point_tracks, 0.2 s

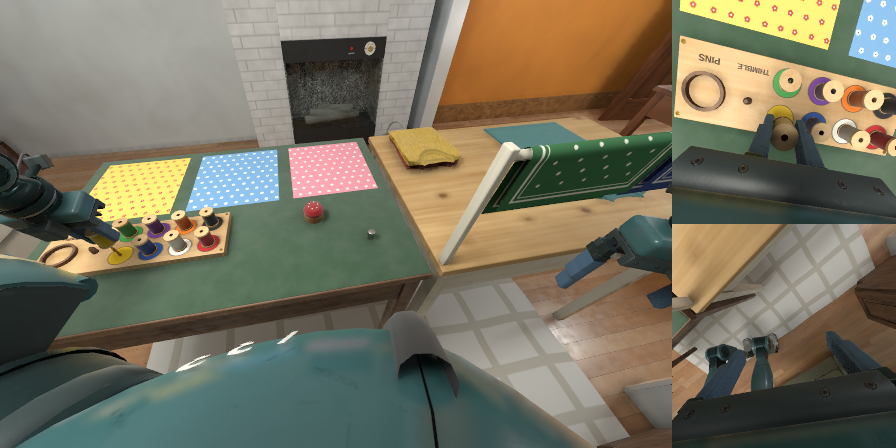R 403 94 352, 0 67 74, 97 19 -17, 110. L -476 25 491, -4 46 89, 98 -13 12, 28. Base. Head 15 48. Camera 1241, 0 -67 -74
0: (705.3, 235.7, 0.262)
1: (561.0, 277.2, 0.363)
2: (664.8, 298.4, 0.340)
10: (40.0, 204.1, 0.384)
11: (114.2, 233.8, 0.494)
12: (88.5, 237.0, 0.488)
base: (0.000, 0.000, 0.000)
head: (0.261, 0.839)

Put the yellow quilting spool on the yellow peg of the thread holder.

10: (42.7, 207.7, 0.390)
11: (113.9, 236.4, 0.499)
12: (91.6, 239.2, 0.494)
